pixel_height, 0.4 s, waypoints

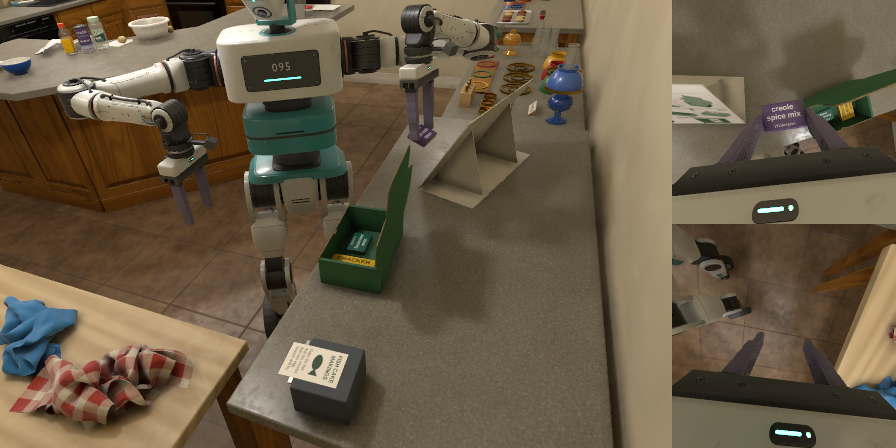R -400 628 952, 0 100 0, -33 -1 -94, 73. L 186 492 1062, 6 99 -13, -53 -8 -84, 79. Base. Camera 781, -4 59 81, 100 7 0

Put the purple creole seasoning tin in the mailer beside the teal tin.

R197210153500500500500 L383156227509492491495 B500500500
